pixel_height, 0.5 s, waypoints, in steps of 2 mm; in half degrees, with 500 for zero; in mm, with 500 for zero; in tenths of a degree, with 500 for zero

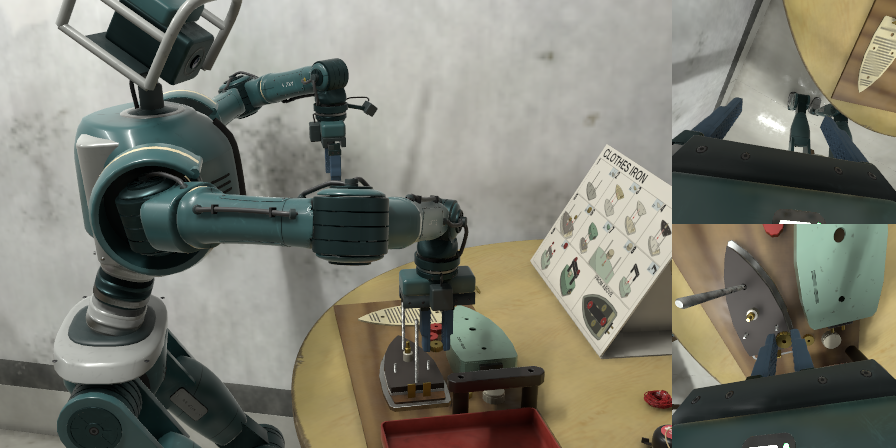R 137 603 1078, 0 100 0, 100 0 7, 20. L -22 459 1538, 0 100 1, 10 1 -99, 110. Base. Camera 1467, -1 35 94, 100 4 0

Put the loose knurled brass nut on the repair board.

R464342432500602501480 L332174504 B500500500
